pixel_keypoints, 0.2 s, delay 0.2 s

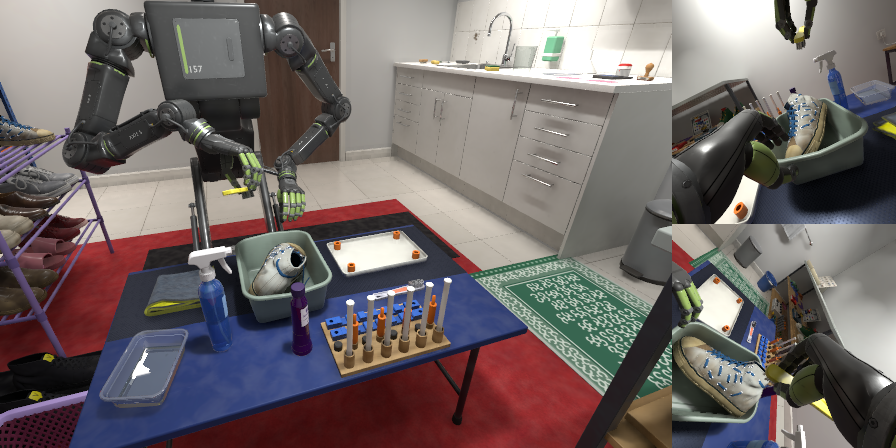R -217 -89 830, 23 96 17, 97 -23 -2, 16, tips 12 31 124, 19 62 125, 4 62 124, -13 61 122, -28 60 110. L -163 -20 1080, -5 99 -12, -38 9 92, 40, tips 15 -19 124, 21 -74 126, 4 -75 125, -12 -74 121, -28 -77 109. Base. Camera 631, 0 -88 -47

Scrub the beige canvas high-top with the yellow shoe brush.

R417416596427483593434480593t505542478i501475489m501490495r501492498l500500500 L452435501446492505451488497t500500500i500500500m500500500r500500500l500500500 B500500500
